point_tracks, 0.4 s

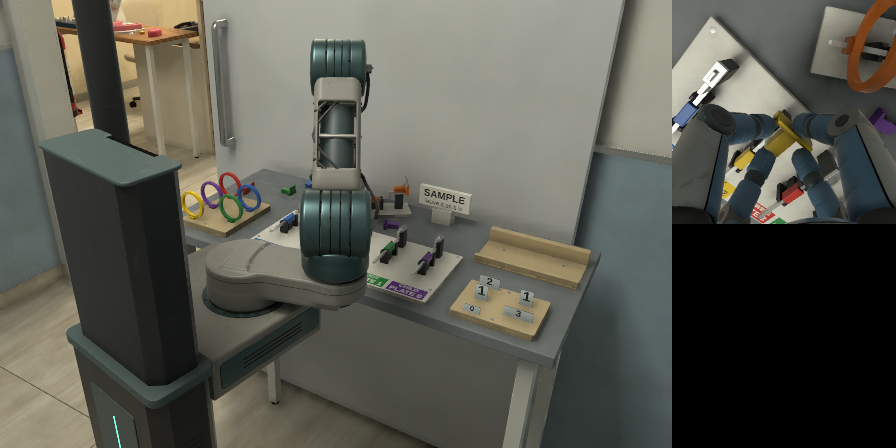R 1 -59 1438, -2 89 46, 86 25 -45, 30, tips 0 -24 157, 24 0 160, 0 24 157, -26 0 160. Base. Camera 682, 1 -89 -45
0: (336.4, 149.6, 1.383)
1: (326.4, 195.4, 1.449)
2: (344.5, 200.2, 1.427)
3: (0.000, -0.024, 0.157)
4: (0.024, 0.000, 0.160)
5: (0.000, 0.024, 0.157)
6: (-0.026, 0.000, 0.160)
base: (0.000, 0.000, 0.000)

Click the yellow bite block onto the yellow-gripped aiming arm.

0: (336.5, 151.9, 1.385)
1: (326.5, 197.5, 1.451)
2: (344.5, 202.3, 1.430)
4: (0.018, 0.000, 0.158)
6: (-0.021, 0.000, 0.158)
